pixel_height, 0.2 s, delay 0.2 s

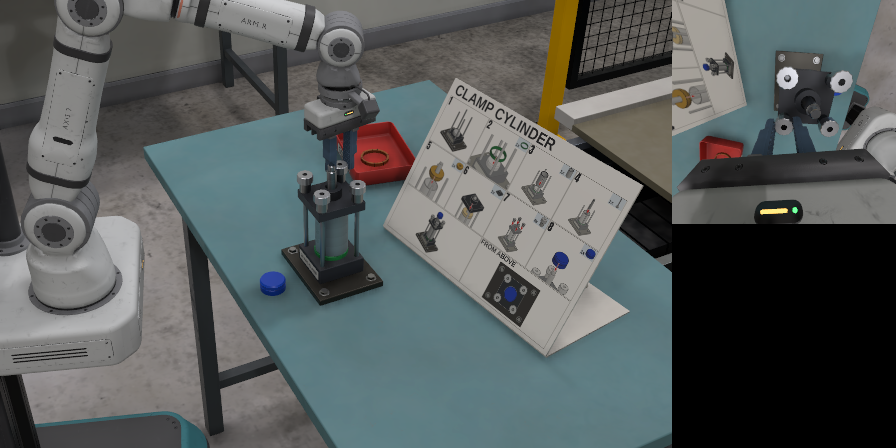R 8 836 1346, 0 100 0, -82 0 -58, 25. Camera 1027, 0 58 81, 100 0 0

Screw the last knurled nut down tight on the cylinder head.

R339163190499615500490
